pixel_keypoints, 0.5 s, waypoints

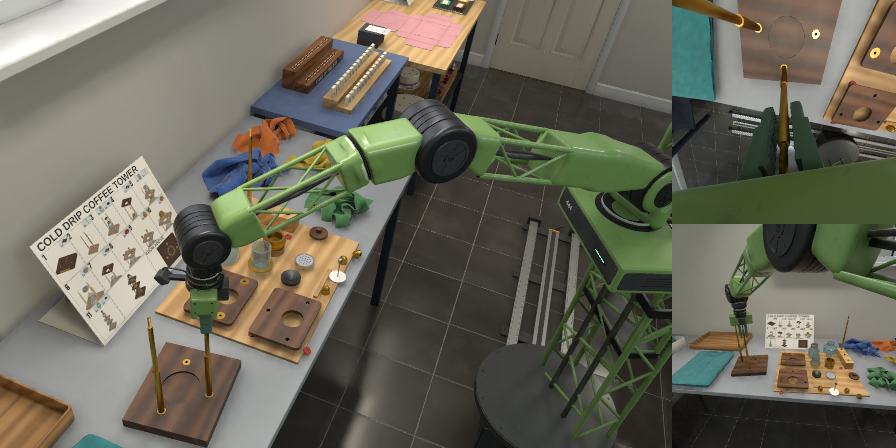R -260 209 1194, -10 77 63, -14 -63 76, 17. Base. Camera 1189, 10 -77 -63

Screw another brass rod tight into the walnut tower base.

R369590500370659506371648495 B500500500
